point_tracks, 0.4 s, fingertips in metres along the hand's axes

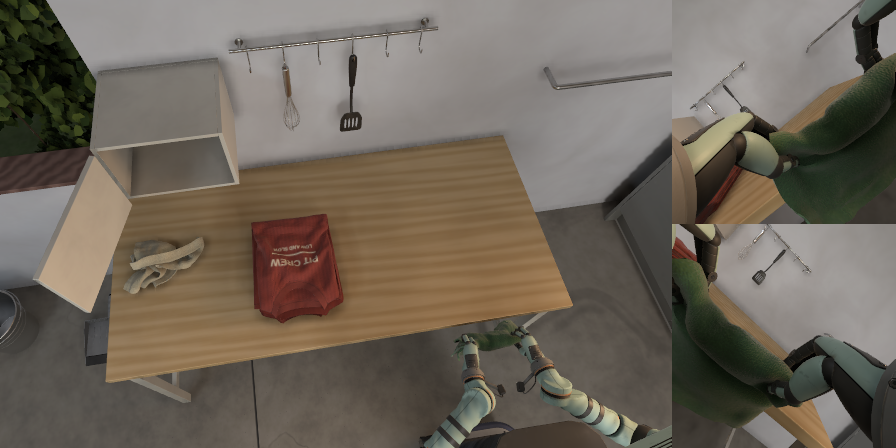R 560 354 1461, -16 -9 98, -13 -99 -12, 7, tips 14 28 105, 17 47 105, 3 48 104. L 409 372 1452, 7 -13 99, 12 99 12, 5, tips 14 -31 104, 17 -48 104, 3 -49 104. Base. Camera 2335, 0 -46 -89
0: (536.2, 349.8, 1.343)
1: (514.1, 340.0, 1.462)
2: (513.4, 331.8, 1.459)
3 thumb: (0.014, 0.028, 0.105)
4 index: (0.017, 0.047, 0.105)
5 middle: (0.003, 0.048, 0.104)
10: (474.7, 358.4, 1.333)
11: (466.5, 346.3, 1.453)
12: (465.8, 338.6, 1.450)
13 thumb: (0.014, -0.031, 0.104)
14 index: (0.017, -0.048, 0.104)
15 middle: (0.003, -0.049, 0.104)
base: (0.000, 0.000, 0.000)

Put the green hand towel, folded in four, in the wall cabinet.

0: (543.1, 338.7, 1.381)
1: (521.4, 331.6, 1.500)
2: (520.7, 325.5, 1.499)
3 thumb: (0.018, 0.066, 0.084)
4 index: (0.016, 0.025, 0.093)
5 middle: (0.004, 0.038, 0.100)
10: (484.3, 347.1, 1.370)
11: (475.5, 338.0, 1.490)
12: (474.8, 331.9, 1.489)
13 thumb: (0.018, -0.065, 0.084)
14 index: (0.017, -0.026, 0.093)
15 middle: (0.004, -0.040, 0.100)
